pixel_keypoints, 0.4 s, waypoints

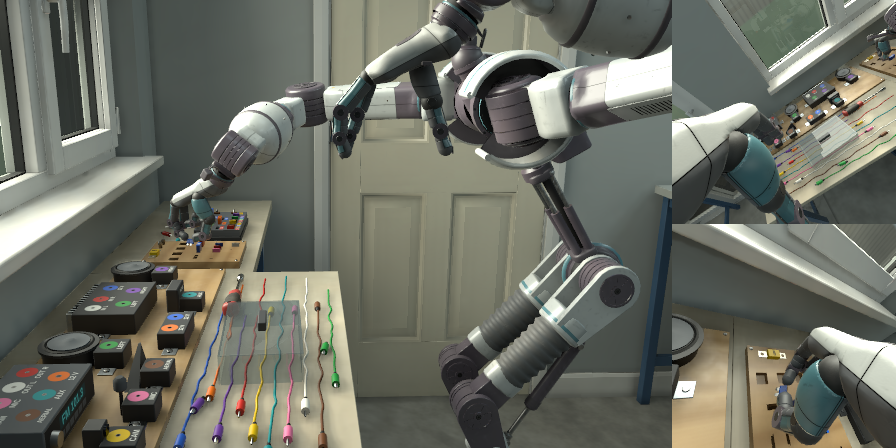R -352 41 1562, -4 97 22, -87 -15 47, 4, tips 25 39 133, 27 73 136, 9 55 84. L 85 -115 921, 0 97 25, 100 0 -1, 119, tips 22 14 152, 30 -130 154, 6 -130 154. Base. Camera 487, 0 -97 -25

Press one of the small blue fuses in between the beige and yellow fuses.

R359466459372522499365521493t500505498i501496498m500501495 L560250501606380501509379500 B500500500
